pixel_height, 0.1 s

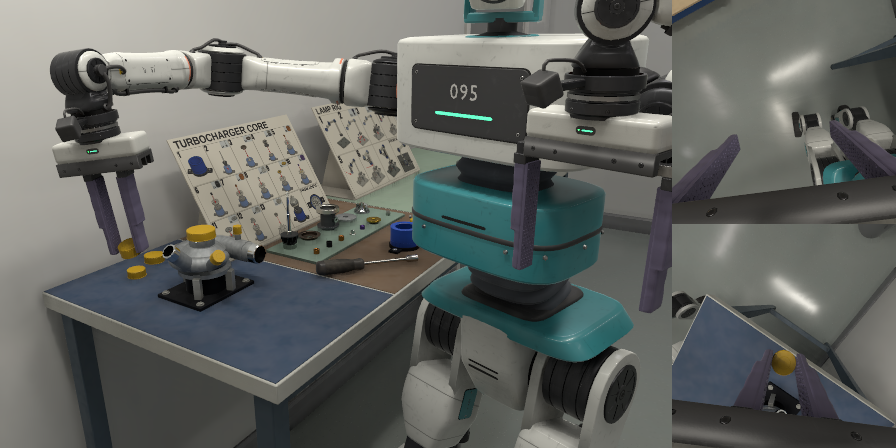R -327 314 858, 12 99 0, -98 12 15, 32. L 245 252 562, 0 100 0, -63 0 77, 128. Base. Camera 502, -1 32 95, 100 3 0

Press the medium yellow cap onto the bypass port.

R134241176516507493490 L581274251 B500500500
